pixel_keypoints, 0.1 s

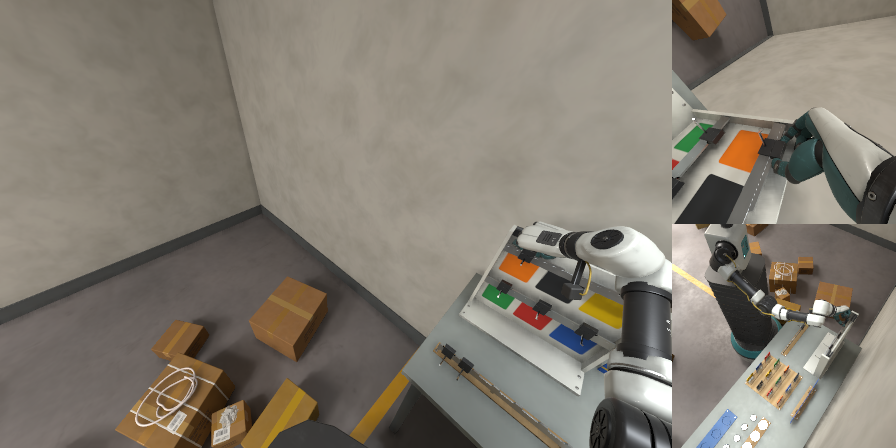R 540 74 635, 51 30 80, -68 -44 59, 14, tips 15 26 124, 15 67 125, 6 45 63, -10 43 57, -22 42 51. Base. Camera 751, 0 -80 -60

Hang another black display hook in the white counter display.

R700523501696541508687536494t500504499i501496499m500500500r500500500l500500500 B500500500
